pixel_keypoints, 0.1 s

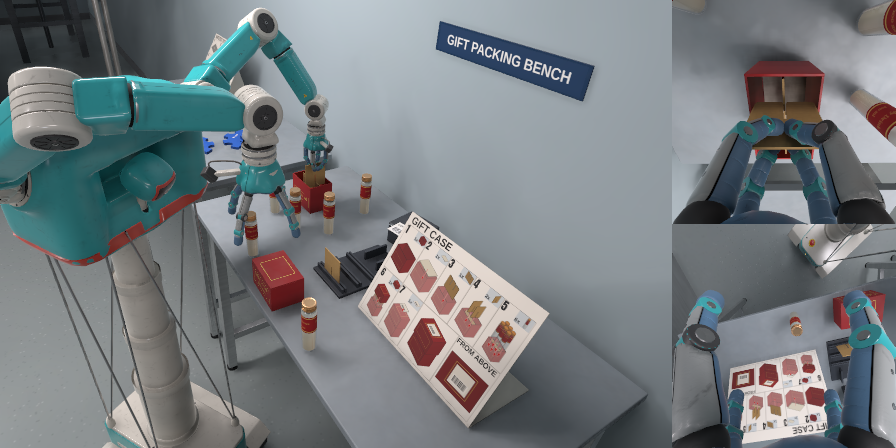R -137 -7 900, -4 83 56, 48 -47 74, 126, tips 0 -73 123, 72 0 123, 0 72 123, -72 0 123. L -71 -196 1658, -4 83 56, -24 54 -81, 3, tips 0 9 123, 9 0 123, 0 -8 123, -8 0 123. Base. Camera 916, 4 -83 -56

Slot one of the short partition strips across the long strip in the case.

R423407500t500500500 L479367502478417504479415499t500494497i493500497m498509495r509500496 B500500500
